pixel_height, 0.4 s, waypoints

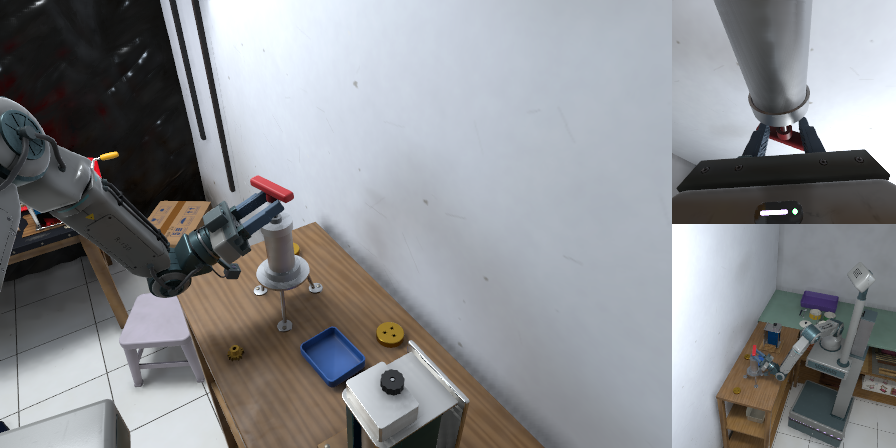R -128 427 670, 84 -43 32, -36 -1 93, 42. Camera 676, -2 58 81, 100 4 0

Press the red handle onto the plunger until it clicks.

R238206252494500515458
